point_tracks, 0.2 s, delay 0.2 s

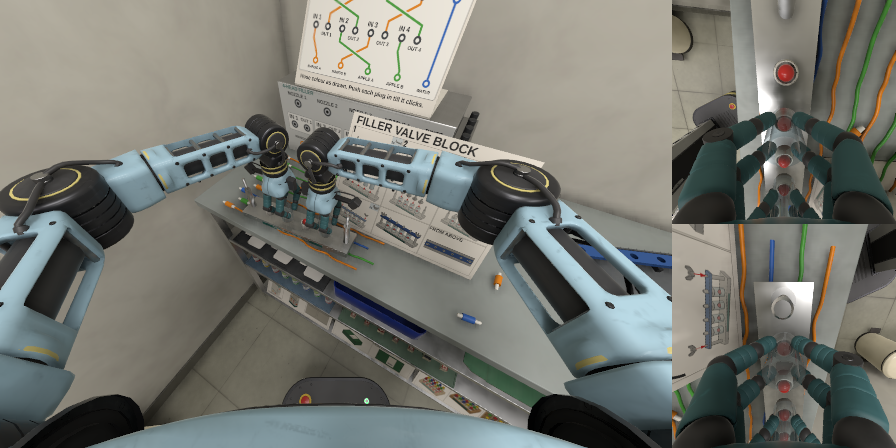R -29 -2 611, 1 61 79, -42 72 -55, 15, tips 19 -15 131, 19 15 131, -19 16 131, -19 -16 130. L -141 -43 643, 0 61 79, 43 -72 55, 16, tips 19 16 130, 19 -16 130, -19 -16 130, -19 16 130. Base. Head 0 52. Camera 553, 0 -61 -79
0: (321.7, 189.1, 0.517)
1: (327.0, 217.7, 0.621)
2: (321.2, 227.0, 0.602)
3: (0.019, -0.015, 0.131)
4: (0.019, 0.015, 0.131)
5: (-0.019, 0.016, 0.131)
6: (-0.019, -0.016, 0.130)
10: (275.7, 173.7, 0.547)
11: (287.8, 203.1, 0.652)
12: (280.8, 211.8, 0.633)
13: (0.019, 0.016, 0.130)
14: (0.019, -0.016, 0.130)
15: (-0.019, -0.016, 0.130)
16: (-0.019, 0.016, 0.130)
base: (0.000, 0.000, 0.000)
head: (0.000, 0.908)

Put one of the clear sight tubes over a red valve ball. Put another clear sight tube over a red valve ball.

0: (322.1, 192.1, 0.524)
1: (326.1, 221.7, 0.625)
2: (322.7, 227.1, 0.614)
3: (0.018, -0.006, 0.127)
4: (0.021, -0.001, 0.124)
5: (-0.017, 0.000, 0.125)
6: (-0.017, -0.001, 0.124)
10: (276.4, 176.8, 0.554)
11: (286.9, 207.1, 0.655)
12: (282.8, 212.2, 0.644)
13: (0.019, 0.008, 0.127)
14: (0.022, -0.003, 0.125)
15: (-0.016, -0.003, 0.125)
16: (-0.016, 0.003, 0.125)
